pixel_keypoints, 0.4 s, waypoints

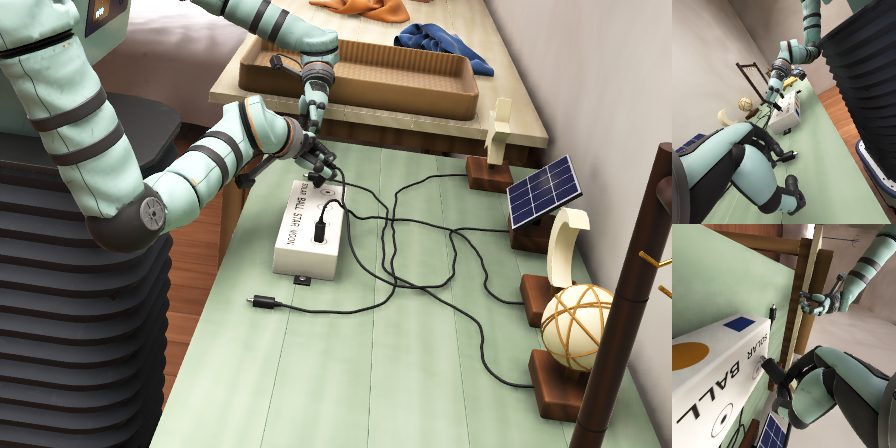R 3 -77 1394, 74 60 30, 5 -50 86, 0, tips 13 36 91, 16 42 92, 6 38 52. L -61 -159 1616, -28 96 10, -33 -19 92, 17, tips 13 -19 91, 14 -60 91, 5 -37 62. Camera 605, 12 -90 -43

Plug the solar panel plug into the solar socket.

R453348493496440495499432495t505521484i504481483m500500501 L484278500463370502469373498m500500500
